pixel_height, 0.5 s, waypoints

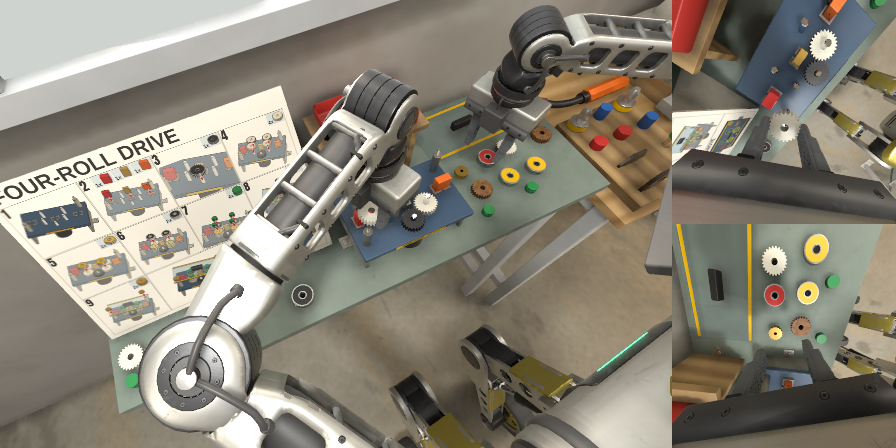R 248 515 422, -1 100 0, 71 1 -71, 49. L 32 474 268, -1 100 0, 73 0 -69, 38. Camera 624, -4 89 46, 100 4 0

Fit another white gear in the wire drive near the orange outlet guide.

R508136052501443499503 L390205116500508500462
